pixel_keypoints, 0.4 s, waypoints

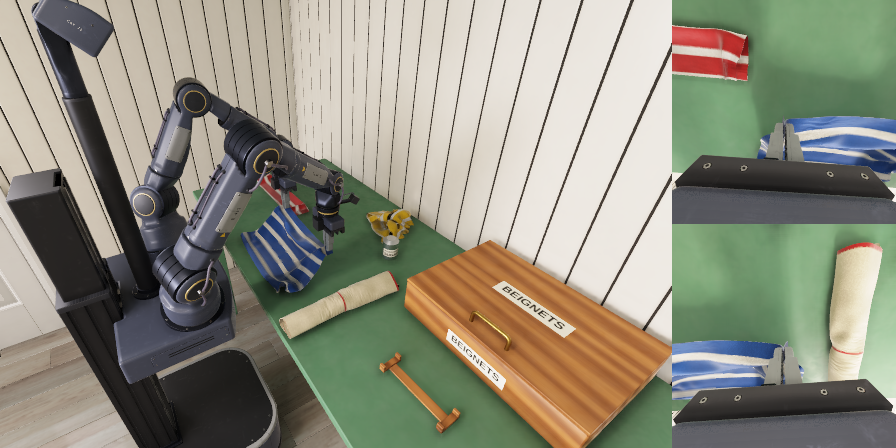R -23 67 1130, 0 84 55, 53 47 -71, 3. L -185 -74 1348, 0 84 55, 53 46 -71, 3. Base. Camera 794, -1 -84 -55

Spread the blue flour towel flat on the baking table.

R500490527498533528503541523 L456433522460478518455473524 B500500500
